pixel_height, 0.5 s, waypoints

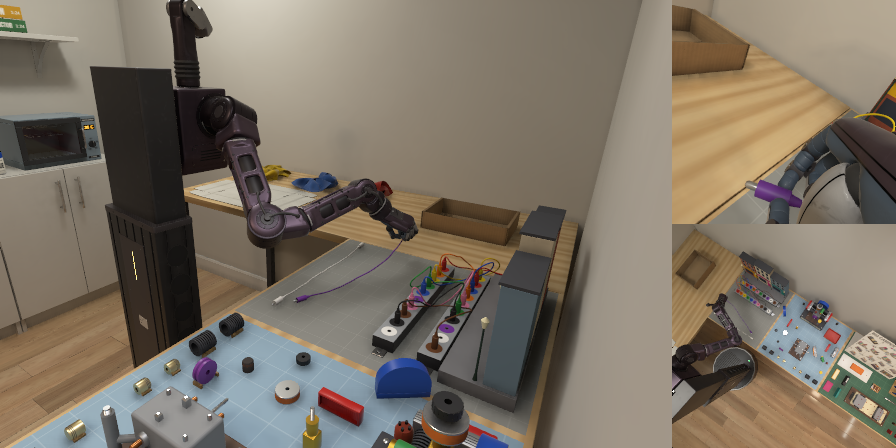R 202 432 1056, 18 93 31, 97 -12 -22, 2, tips 15 29 90, 16 48 92, 5 38 53, -9 36 47, -18 35 43. Base. Camera 490, 1 35 94, 100 -3 0

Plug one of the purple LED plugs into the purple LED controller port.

R425233098460494492498t501513493i502487492m500500500r500500500l500500500 B500500500
